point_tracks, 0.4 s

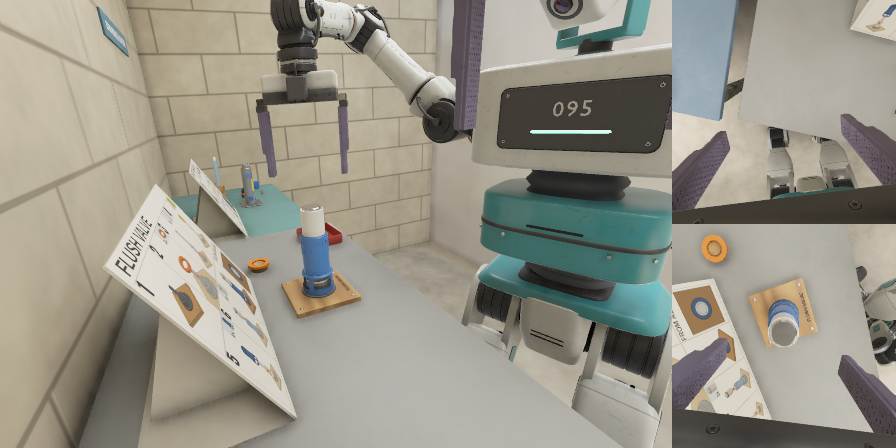R -53 -106 622, 6 94 33, 100 -4 -9, 128. L 168 -86 250, 6 94 33, -69 -20 70, 128. Camera 383, -6 -94 -33
0: (300.8, 100.7, 0.582)
1: (269.4, 169.5, 0.629)
2: (345.6, 165.5, 0.615)
10: (581.7, -83.4, 0.211)
11: (460.3, 114.9, 0.302)
12: (692.0, 106.9, 0.199)

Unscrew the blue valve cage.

0: (301.6, 109.7, 0.593)
1: (286.9, 171.1, 0.687)
2: (331.9, 179.2, 0.579)
10: (581.0, -83.4, 0.211)
11: (459.9, 114.8, 0.302)
12: (691.2, 106.6, 0.199)
